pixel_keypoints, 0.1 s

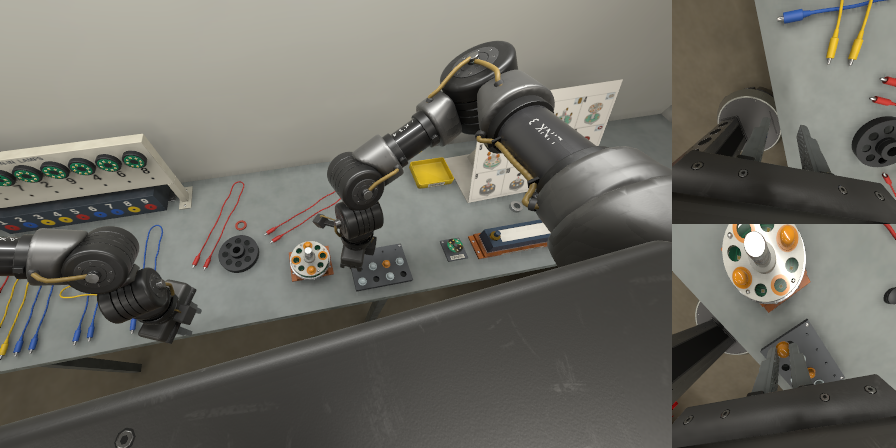R 43 89 709, 0 50 87, 20 -85 49, 16. L -333 222 646, 0 50 86, 20 -85 49, 38. Base. Head -15 60. Camera 1543, 0 -50 -87

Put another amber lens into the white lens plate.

R499508512499549513499534508 L327623500 B500500500
